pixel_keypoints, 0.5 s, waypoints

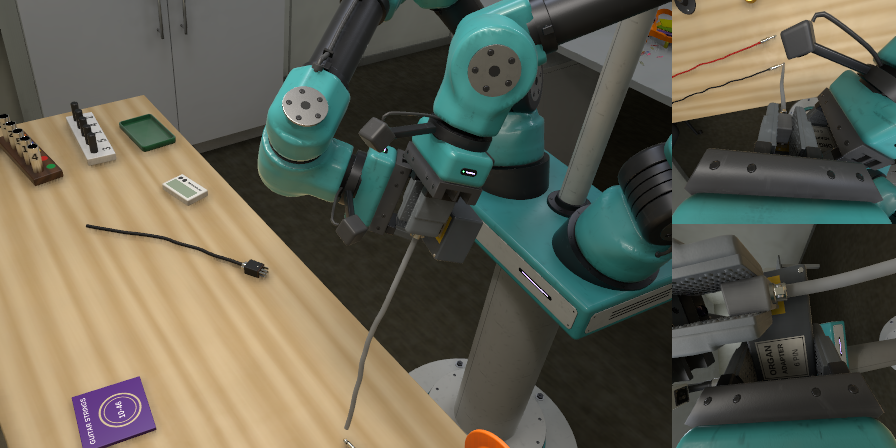R 124 -18 812, 94 35 3, -32 83 45, 60. L 96 -7 745, -32 83 46, -24 -54 81, 17. Camera 836, 7 -78 -62

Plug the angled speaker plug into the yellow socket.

R506425500607439501586511495 L626347500576471510593509492
